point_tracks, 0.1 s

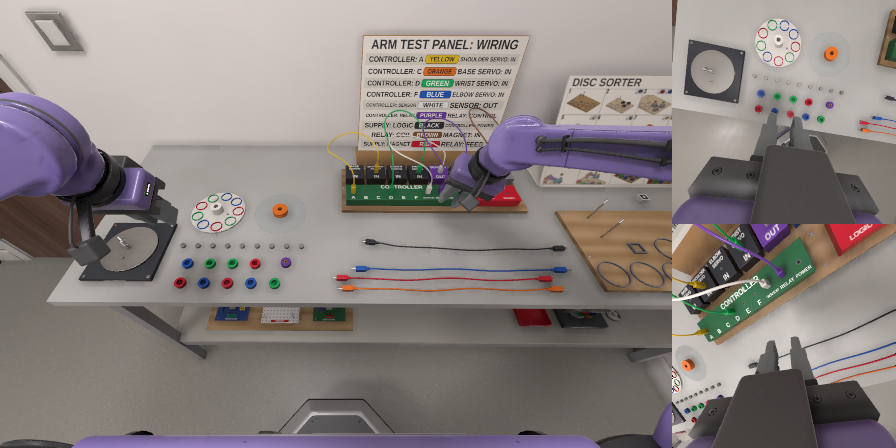R 261 -59 631, -13 34 93, 91 41 -2, 21. L -291 -15 458, 0 28 96, 100 1 0, 21. Head 0 52. Camera 595, 0 -62 -78
0: (481.8, 170.1, 0.519)
1: (440.9, 193.8, 0.632)
2: (457.3, 201.0, 0.631)
10: (101.4, 183.9, 0.343)
11: (172.3, 214.2, 0.458)
12: (147.6, 214.0, 0.458)
head: (-0.001, 0.902)

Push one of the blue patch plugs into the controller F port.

0: (482.5, 174.8, 0.511)
1: (437.3, 201.7, 0.617)
2: (452.7, 212.2, 0.613)
10: (101.7, 183.9, 0.343)
11: (172.5, 214.1, 0.458)
12: (147.8, 214.0, 0.458)
